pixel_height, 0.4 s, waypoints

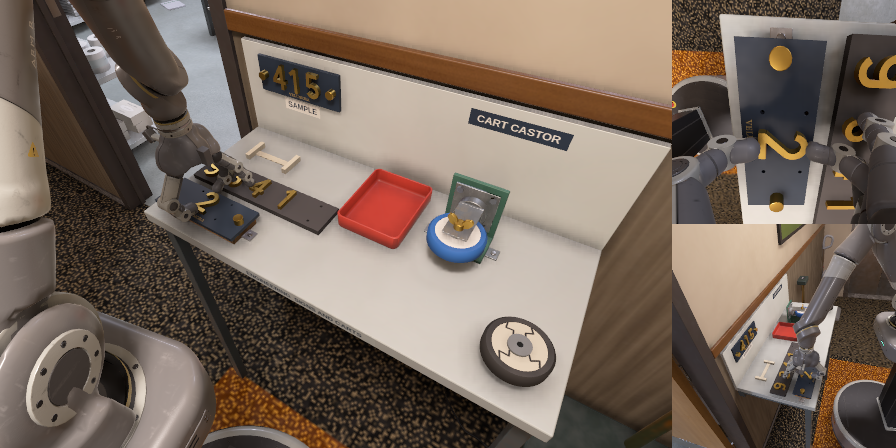R -286 563 613, 4 100 1, 55 -3 83, 48, tips 0 -38 156, 30 95 176, 0 34 157, -30 96 176. Base. Camera 597, -3 72 69, 100 4 0

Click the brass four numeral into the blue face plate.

R207204024498500501485t500509500i500502499m500487499r500501499 B500500500
